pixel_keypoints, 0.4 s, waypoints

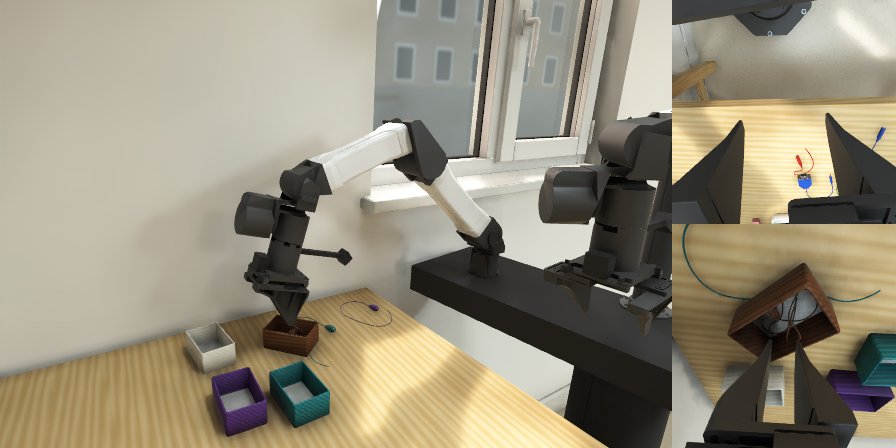R -86 173 786, -26 95 14, 48 25 -84, 22. L 396 130 600, 0 96 29, 57 24 -79, 75. Camera 1251, 1 -96 -28

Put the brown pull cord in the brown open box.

R470546501451629502459643503 L792516500814657500741616500
